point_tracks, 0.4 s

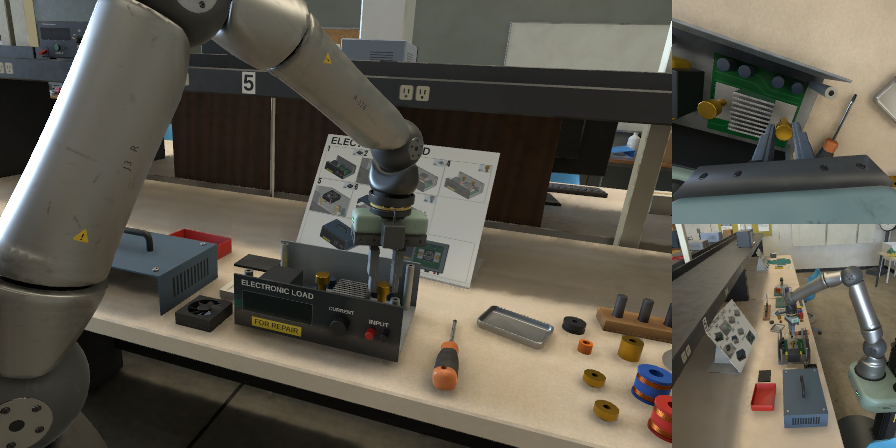R 77 97 715, -5 95 30, 100 3 9, 24. Base. Camera 388, 6 -95 -30
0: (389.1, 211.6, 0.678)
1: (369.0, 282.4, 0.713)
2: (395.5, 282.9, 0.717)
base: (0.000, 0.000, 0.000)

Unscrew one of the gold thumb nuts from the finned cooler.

0: (389.1, 211.6, 0.678)
1: (379.6, 284.8, 0.706)
2: (384.8, 280.6, 0.723)
